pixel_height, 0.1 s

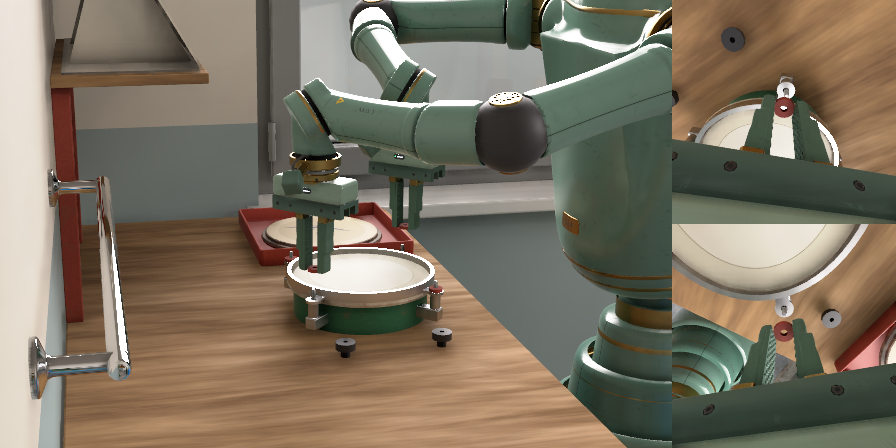R 112 473 1676, 0 100 1, -84 0 54, 19. L -27 472 1458, 0 100 0, -84 0 54, 19. Base. Camera 583, 0 28 96, 100 0 0

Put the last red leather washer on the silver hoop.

R404219111500500500494 L314260112500500500494 B500500500
